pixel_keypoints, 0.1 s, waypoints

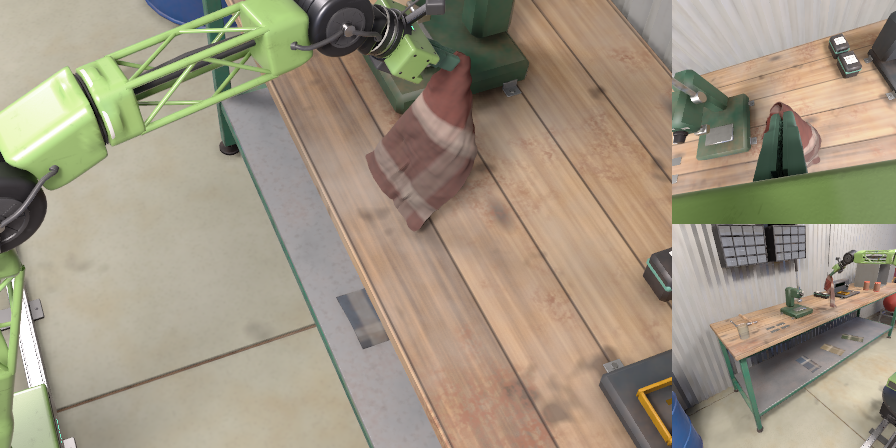R 166 -225 1374, 73 15 67, 36 75 -56, 2. Base. Camera 2168, 0 -60 -80

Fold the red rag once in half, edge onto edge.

R588204508641236507647248509 B500500500
